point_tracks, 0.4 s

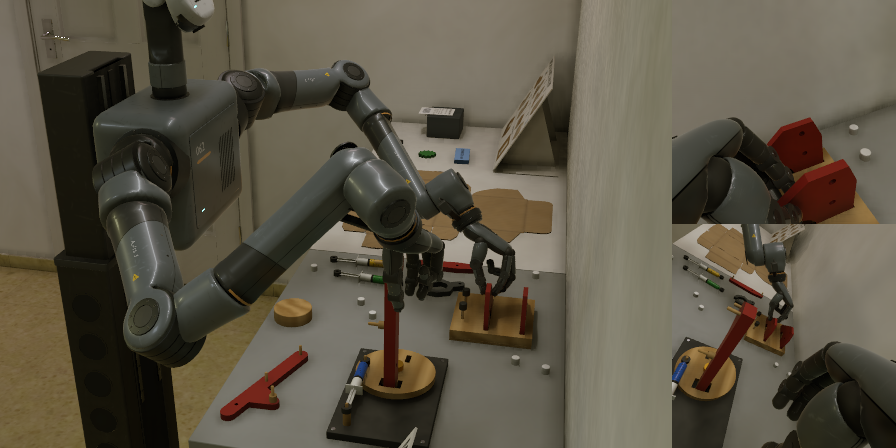R 104 103 1254, 1 91 41, 56 -34 75, 30, tips 17 23 123, 26 70 125, 6 70 124, -13 40 67. L 313 130 1732, -9 100 -2, -97 -9 23, 4, tips 17 -35 123, 24 -55 124, 6 -56 123, -13 -40 66. Base. Camera 907, -1 -91 -41
0: (408.2, 218.6, 1.205)
1: (397.6, 300.7, 1.235)
2: (414.7, 286.7, 1.273)
3: (0.017, 0.023, 0.123)
4: (0.026, 0.070, 0.125)
5: (0.006, 0.070, 0.124)
6: (-0.013, 0.040, 0.067)
10: (495.2, 228.3, 1.734)
11: (483.8, 286.8, 1.734)
12: (495.8, 288.0, 1.729)
13: (0.017, -0.035, 0.123)
14: (0.024, -0.055, 0.124)
15: (0.006, -0.056, 0.123)
16: (-0.013, -0.040, 0.066)
base: (0.000, 0.000, 0.000)

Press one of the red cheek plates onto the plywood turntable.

6: (-0.013, 0.041, 0.066)
10: (495.0, 227.5, 1.733)
11: (484.6, 286.1, 1.733)
12: (494.6, 287.2, 1.728)
13: (0.022, -0.069, 0.107)
14: (0.023, -0.038, 0.116)
15: (0.006, -0.039, 0.115)
16: (-0.013, -0.040, 0.062)
